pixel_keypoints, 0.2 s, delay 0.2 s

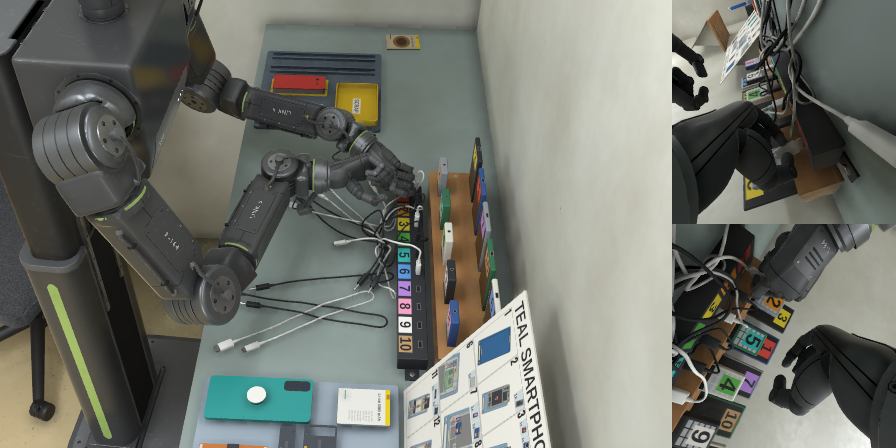R 99 -53 1422, 79 52 -32, 62 -66 42, 5, tips 15 27 91, 15 52 92, 5 36 62, -9 34 55, -18 33 50. L 157 -72 1564, 90 31 31, -6 -62 78, 3, tips 13 -27 93, 16 -46 91, 6 -38 53, -9 -37 47, -19 -35 43. Base. Camera 1109, 0 -71 -71

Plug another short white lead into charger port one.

R501404500551460501557448499t500500500i500499500m499500500r500500500l500500500 L513406500566437500567444503t503492495i501504499m500501501r500501501l501501501 B500500500
